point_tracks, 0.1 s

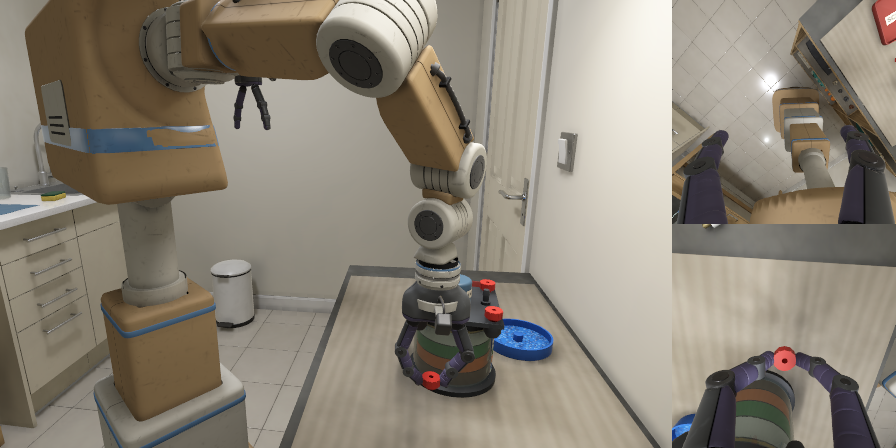R 140 222 614, 1 97 26, -99 -3 15, 19, tips 0 -17 146, 0 18 146. L -221 -260 1094, 1 97 25, 67 18 -72, 126, tips 0 75 146, 0 -74 147. Base. Camera 467, -2 -97 -25
0: (434.9, 299.6, 0.583)
1: (444.4, 376.3, 0.611)
2: (417.2, 374.0, 0.616)
3: (0.000, -0.017, 0.146)
4: (0.000, 0.018, 0.146)
10: (247.2, 74.4, 1.063)
11: (265.5, 123.3, 1.041)
12: (236.3, 122.8, 1.146)
13: (0.000, 0.075, 0.146)
14: (0.000, -0.074, 0.147)
base: (0.000, 0.000, 0.000)

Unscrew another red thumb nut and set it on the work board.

0: (433.0, 322.6, 0.592)
1: (437.6, 397.9, 0.618)
2: (421.7, 393.4, 0.629)
3: (0.000, -0.009, 0.143)
4: (0.000, 0.006, 0.142)
base: (0.000, 0.000, 0.001)
